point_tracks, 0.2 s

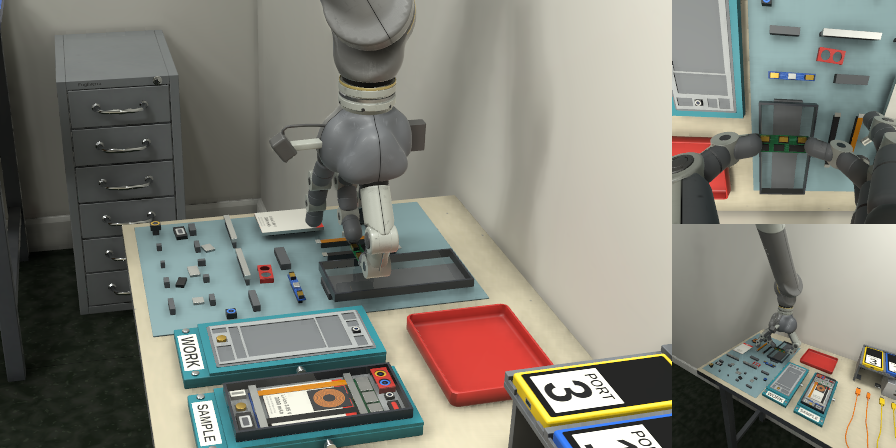R 28 31 1178, -2 88 47, -25 -46 86, 47, tips 0 -37 159, 30 100 173, 0 33 161, -30 100 174. Base. Camera 590, 1 -90 -44
0: (363.7, 152.0, 1.122)
1: (368.1, 265.3, 1.150)
2: (352.2, 236.7, 1.207)
3: (0.000, -0.037, 0.159)
4: (0.030, 0.100, 0.173)
5: (0.000, 0.033, 0.161)
6: (-0.030, 0.100, 0.174)
base: (0.000, 0.000, 0.000)

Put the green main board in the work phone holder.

0: (350.0, 170.2, 1.078)
1: (352.6, 284.0, 1.111)
2: (340.4, 260.3, 1.155)
3: (0.000, -0.033, 0.158)
4: (0.030, 0.099, 0.174)
5: (0.000, 0.030, 0.160)
base: (0.000, 0.000, 0.001)
